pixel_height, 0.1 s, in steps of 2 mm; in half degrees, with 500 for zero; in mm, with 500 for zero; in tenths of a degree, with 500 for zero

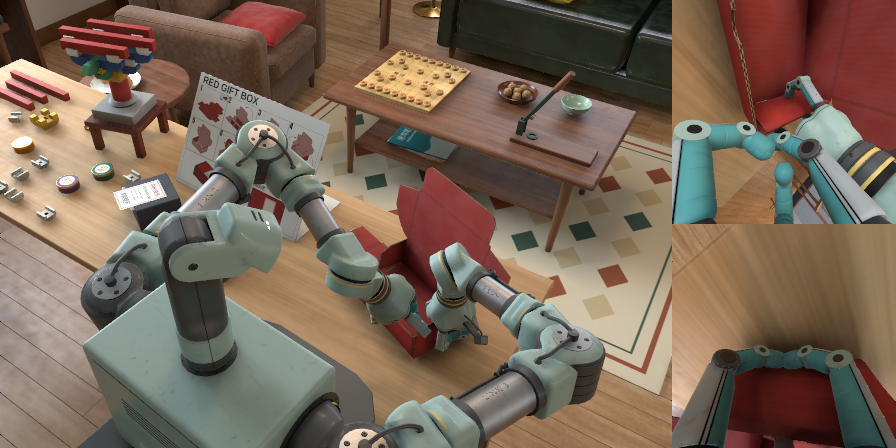R 235 1051 818, 9 99 11, -100 9 0, 10, tips 0 -7 134, 5 3 134, -23 13 132. L 157 957 796, 55 79 25, 35 -49 80, 20, tips 0 -16 137, 16 -10 109, -16 -10 108. Base. Camera 1806, 0 67 74, 100 0 0

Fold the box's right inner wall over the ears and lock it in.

R448337377500500500490t500505496i494496496m502499499 L406296430485493507494t500511507i500500500m500500501
